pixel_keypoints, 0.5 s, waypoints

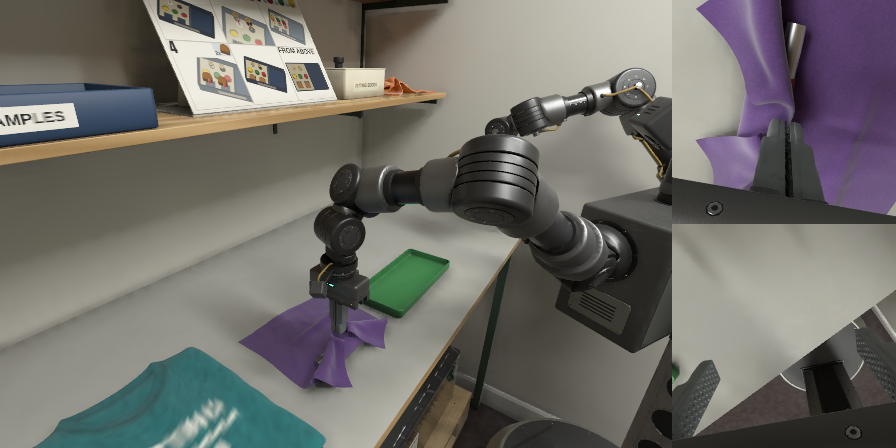R 464 -72 1126, -1 92 39, 90 -16 40, 110. L 5 203 743, 0 92 39, -79 -24 57, 2. Camera 527, 1 -92 -39

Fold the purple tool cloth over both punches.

R658405500635467500667459500 L480574557475643555486651552
